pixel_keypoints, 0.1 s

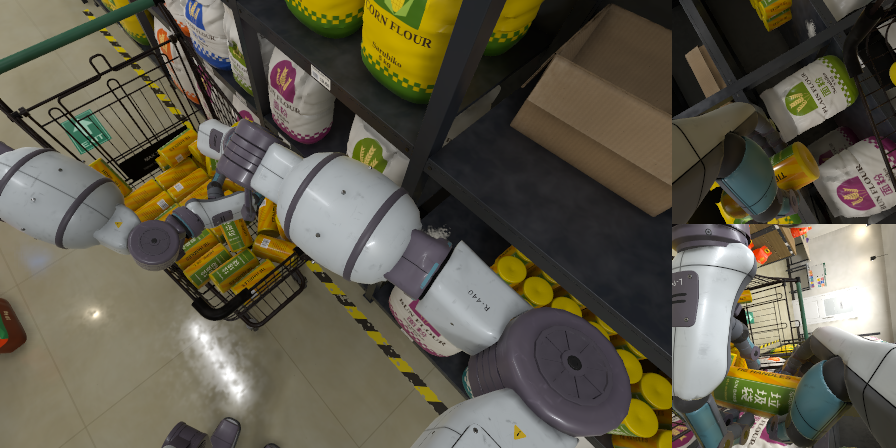R -194 -169 733, 18 -23 96, -94 -34 9, 50, tips 22 22 153, 30 92 154, 6 91 154. L -207 -123 775, 2 -83 56, -100 -7 -6, 57, tips 21 -25 153, 30 -102 155, 6 -103 154. Base. Camera 1675, 2 -46 -89

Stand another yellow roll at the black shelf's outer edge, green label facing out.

R379381499420385500396373498t502523496i499485497m500492498 L397481498385414497429419499t500517500i500490500m500490500 B500500500
